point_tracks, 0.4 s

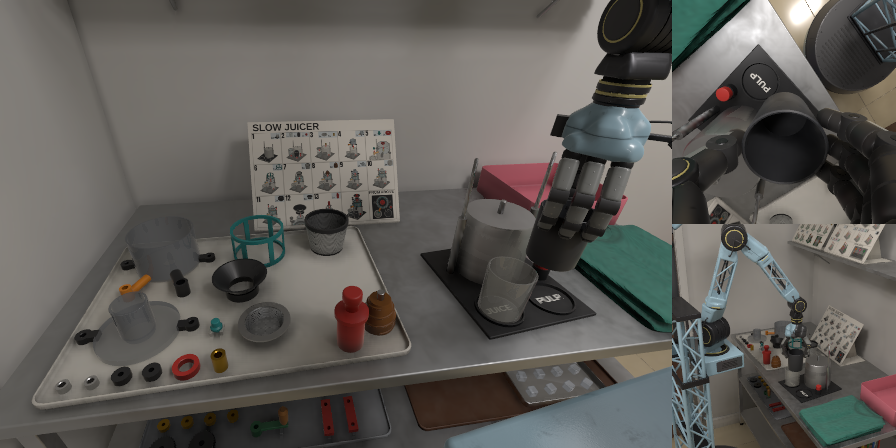R 391 -19 563, -2 86 51, -51 43 -74, 78, tips 0 -51 176, 30 43 178, 0 51 178, -30 43 178. Camera 500, 1 -86 -51
0: (598.2, 141.1, 0.502)
1: (568.0, 200.4, 0.600)
2: (568.2, 224.1, 0.527)
3: (0.000, -0.051, 0.176)
4: (0.030, 0.043, 0.178)
5: (0.000, 0.051, 0.178)
6: (-0.030, 0.043, 0.178)

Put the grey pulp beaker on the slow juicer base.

0: (603.1, 174.1, 0.562)
1: (575.2, 224.7, 0.654)
2: (576.9, 245.4, 0.592)
3: (0.000, -0.041, 0.175)
4: (0.030, 0.040, 0.177)
5: (0.000, 0.041, 0.177)
6: (-0.030, 0.040, 0.177)
